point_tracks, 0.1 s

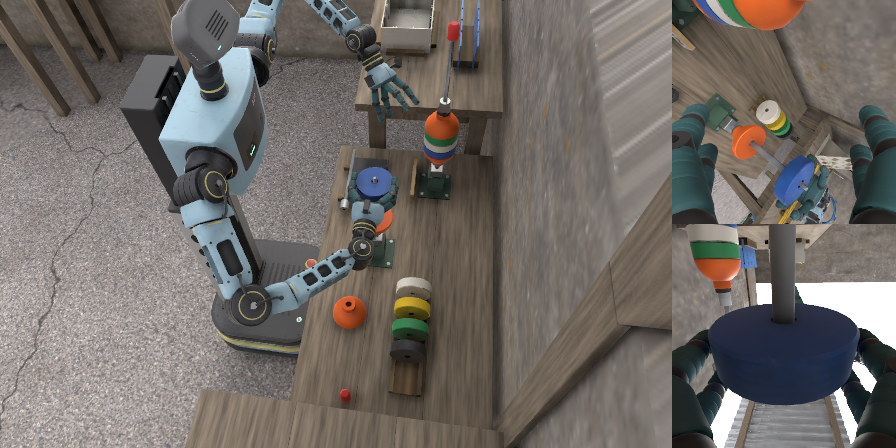R 103 -110 1441, 20 -83 51, -98 -13 18, 100, tips 19 -58 131, 19 58 131, -19 53 132, -19 -53 132. L 176 -330 1542, 48 85 20, 46 -6 -89, 112, tips 19 66 131, 19 -66 131, -19 -66 131, -19 66 131. Base. Camera 2125, -8 -55 -83
0: (365.4, 219.2, 1.379)
1: (395.4, 184.8, 1.430)
2: (351.4, 179.6, 1.451)
3: (0.019, -0.058, 0.131)
4: (0.019, 0.058, 0.131)
5: (-0.019, 0.053, 0.132)
6: (-0.019, -0.053, 0.132)
10: (376.7, 70.3, 1.518)
11: (409.6, 102.4, 1.484)
12: (383.8, 113.7, 1.600)
13: (0.019, 0.066, 0.131)
14: (0.019, -0.066, 0.131)
15: (-0.019, -0.066, 0.131)
16: (-0.019, 0.066, 0.131)
base: (0.000, 0.000, 0.000)

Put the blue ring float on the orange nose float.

0: (365.9, 229.0, 1.416)
1: (392.5, 194.9, 1.469)
2: (354.9, 190.2, 1.488)
3: (0.019, -0.056, 0.132)
4: (0.019, 0.054, 0.132)
5: (-0.019, 0.055, 0.132)
6: (-0.019, -0.055, 0.132)
10: (376.7, 70.3, 1.518)
11: (409.6, 102.4, 1.484)
12: (383.9, 113.7, 1.600)
15: (-0.019, -0.065, 0.131)
